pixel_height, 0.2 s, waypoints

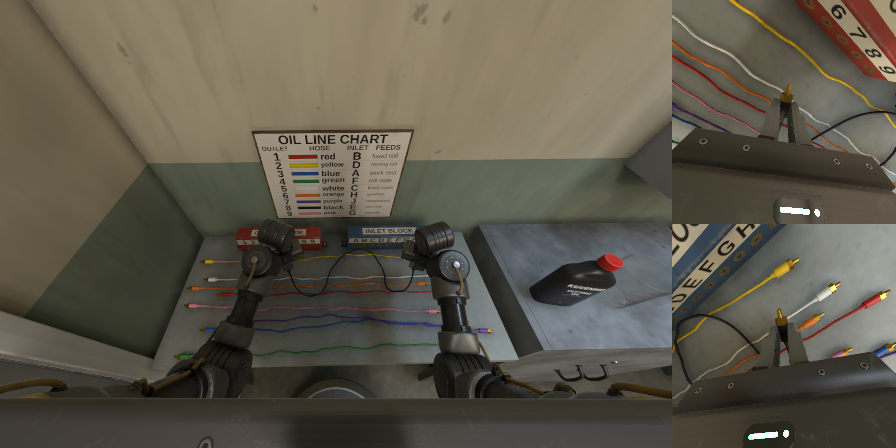R 262 685 388, 7 98 18, 93 0 -36, 12. L -161 687 382, -4 99 11, 91 -1 42, 12. Base. Head 0 50. Camera 771, 0 77 64, 100 0 0

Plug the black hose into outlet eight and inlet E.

R399259075498470500488 L298261074498531500488 B500500500
